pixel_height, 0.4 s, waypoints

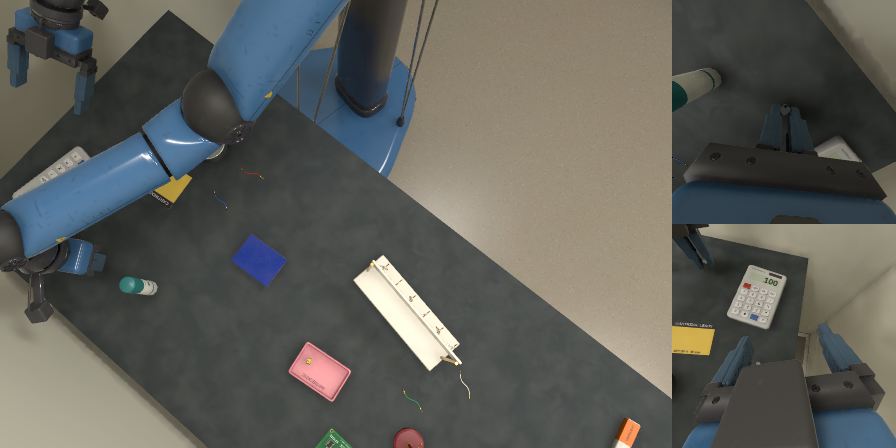R -469 724 364, -40 69 -60, -91 -21 36, 94. L -416 805 92, 0 100 0, -99 0 17, 13. Base. Camera 832, 0 98 19, 100 0 0

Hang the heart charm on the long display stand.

R050091109 L095249073495448511496 B500500500
